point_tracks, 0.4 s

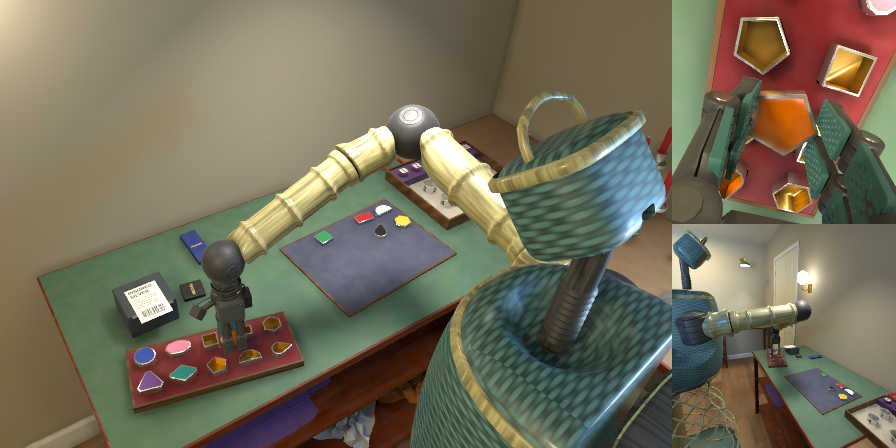R -234 251 1352, -4 76 65, -36 -61 70, 46. Camera 1156, 4 -76 -65
0: (226.8, 298.2, 1.274)
1: (234.6, 345.6, 1.329)
2: (227.6, 323.9, 1.375)

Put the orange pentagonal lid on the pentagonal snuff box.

0: (218.5, 314.5, 1.253)
1: (226.0, 360.8, 1.309)
2: (220.1, 340.8, 1.350)
